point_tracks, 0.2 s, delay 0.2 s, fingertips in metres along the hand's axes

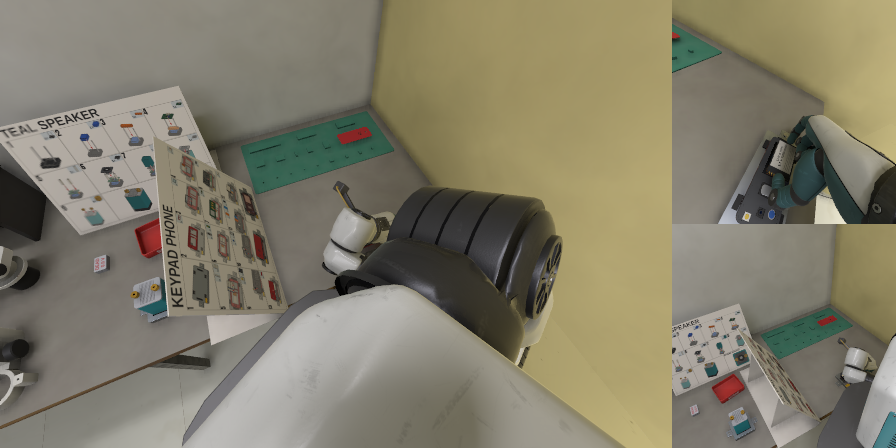R 106 21 737, -9 31 94, 92 -34 20, 32, tips 16 15 109, 16 78 108, 7 44 64, -10 42 57, -22 41 52. Base. Head -50 60. Camera 684, 0 -50 -87
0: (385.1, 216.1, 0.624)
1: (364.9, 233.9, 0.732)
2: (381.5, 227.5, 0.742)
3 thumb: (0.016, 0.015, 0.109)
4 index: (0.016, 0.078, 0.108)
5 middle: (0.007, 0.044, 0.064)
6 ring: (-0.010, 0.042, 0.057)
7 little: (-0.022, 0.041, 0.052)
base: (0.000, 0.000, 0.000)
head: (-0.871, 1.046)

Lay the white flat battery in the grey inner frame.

0: (384.3, 215.6, 0.626)
1: (366.8, 232.5, 0.735)
2: (378.4, 228.1, 0.743)
3 thumb: (0.016, 0.019, 0.108)
4 index: (0.017, 0.074, 0.106)
5 middle: (0.007, 0.045, 0.064)
7 little: (-0.021, 0.040, 0.052)
head: (-0.871, 1.045)
